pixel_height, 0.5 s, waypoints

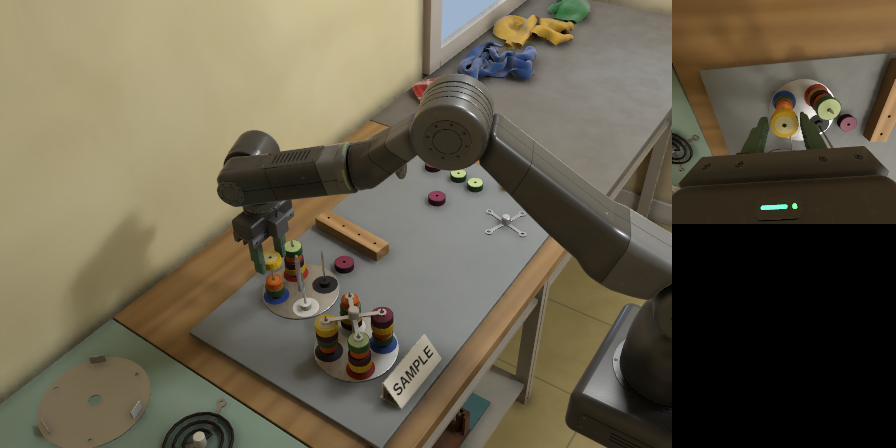R -178 873 976, 0 100 0, 60 0 80, 45. Base. Camera 983, -4 63 77, 100 6 0

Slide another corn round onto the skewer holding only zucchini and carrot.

R268250127500500500500 B500500500
